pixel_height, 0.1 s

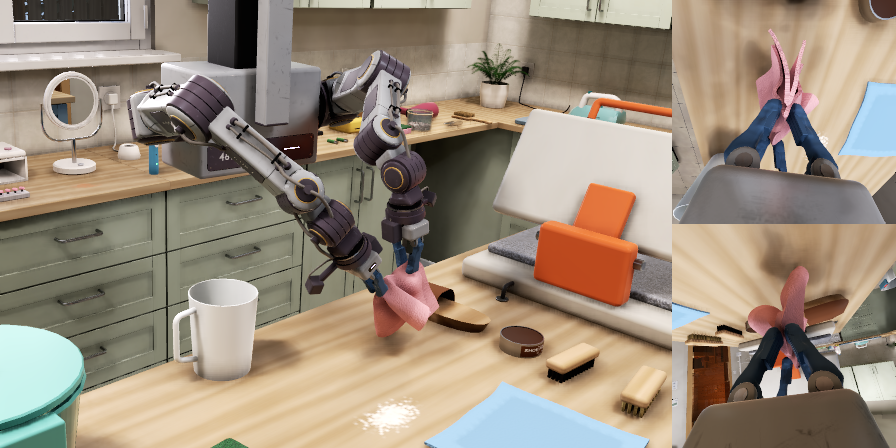R 103 535 1293, 49 77 41, -64 0 77, 3. L 159 507 1339, 13 99 11, 64 0 -77, 6. Base. Camera 671, 2 31 95, 100 -6 0

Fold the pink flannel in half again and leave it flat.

R376285136500500500502 L407263164500500500499 B500500500
